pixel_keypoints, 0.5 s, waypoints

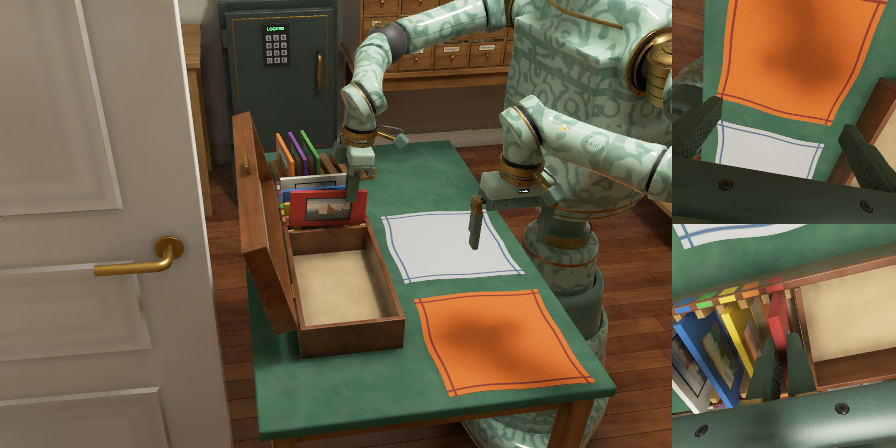R 30 -61 1362, -11 84 54, 16 55 -82, 8. L 292 23 1124, 0 83 56, -99 9 -14, 110. Base. Camera 1657, 0 -83 -55

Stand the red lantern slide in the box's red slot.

R512406517509477515511485520 L681427500 B500500500
